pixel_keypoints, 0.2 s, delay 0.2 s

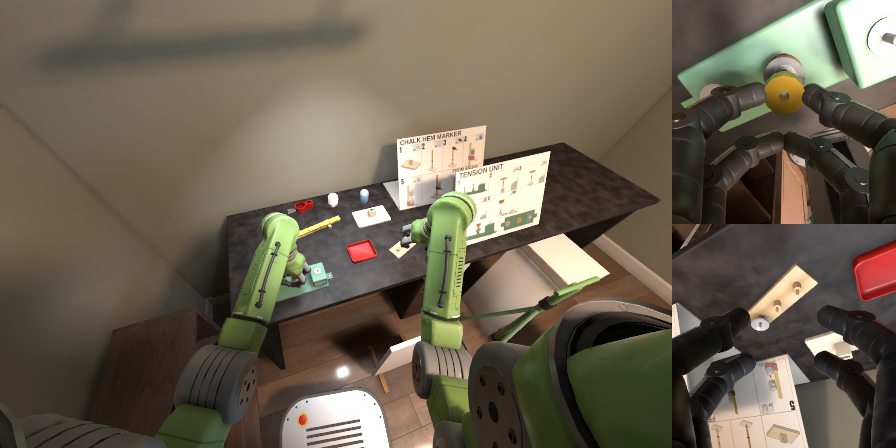R 251 52 735, 5 29 96, -99 -10 8, 44, tips 18 -30 147, 18 30 146, -18 30 146, -18 -30 146. L -137 177 765, -1 64 77, 99 13 -10, 21, tips 18 18 146, 18 -19 146, -18 -6 142, -18 6 142. Base. Head -8 50. Camera 784, 0 -64 -77

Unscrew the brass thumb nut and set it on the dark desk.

R593508500t500499500i500500500m500500500r500500500 L453549490463578496454580487t500486494i500523490m500507497r500493497 B500500500
